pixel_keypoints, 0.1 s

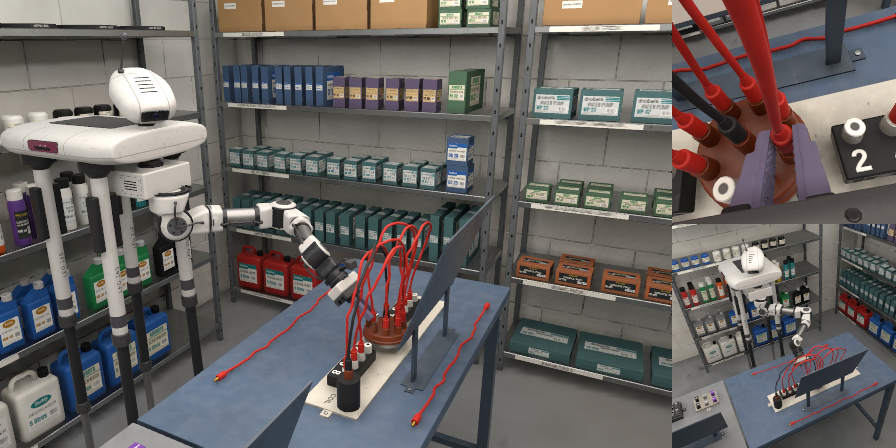R 96 249 1540, 69 71 -15, -48 29 -83, 15. Base. Camera 835, -1 -95 -31

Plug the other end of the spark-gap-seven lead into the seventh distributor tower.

R505587500536632496533636504 B500500500
